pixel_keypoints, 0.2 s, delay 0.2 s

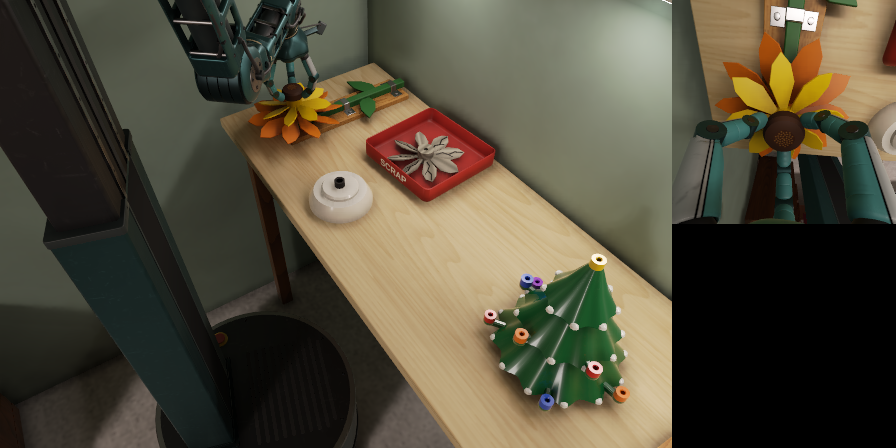R -100 -310 1232, 5 68 73, 11 73 -68, 45, tips 0 -31 152, 26 15 152, -27 16 152. Base. Camera 805, -6 -68 -73

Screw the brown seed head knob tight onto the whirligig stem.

R450227501449288501463310501t500497500i503502499m497502500 B500500500
